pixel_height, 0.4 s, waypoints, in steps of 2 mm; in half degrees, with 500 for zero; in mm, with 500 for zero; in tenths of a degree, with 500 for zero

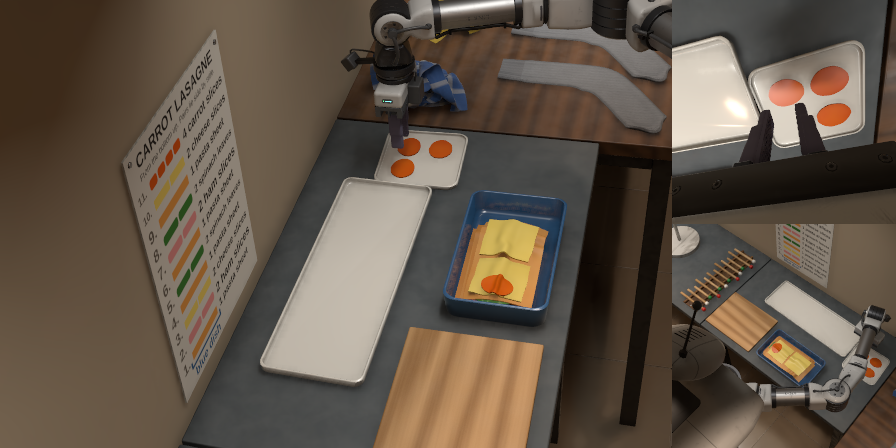R 16 1101 1534, 2 100 -2, 28 1 96, 26. Base. Camera 1980, -6 64 76, 100 9 0

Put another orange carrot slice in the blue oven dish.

R401162409500492500500
